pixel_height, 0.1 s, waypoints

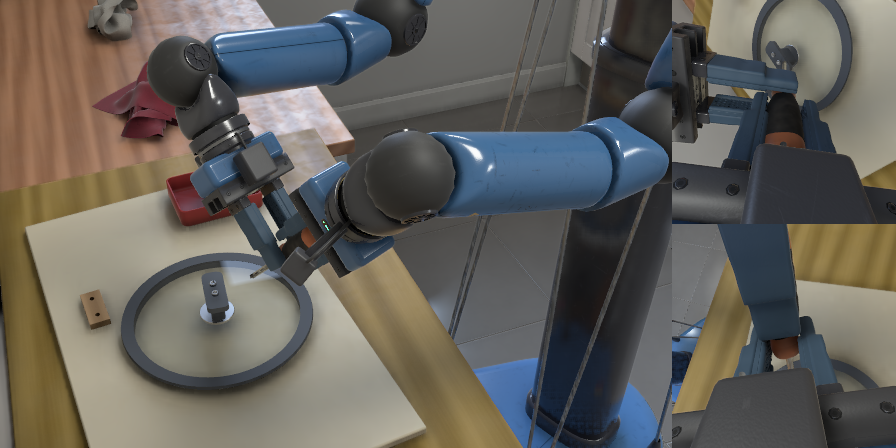R -61 603 717, 49 71 -51, -72 0 -70, 26. L -45 582 700, -45 74 49, 52 67 -53, 29. Base. Camera 801, -1 62 78, 100 1 0

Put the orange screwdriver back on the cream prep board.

R286249198500502500474 L300244219499501499531 B500500500
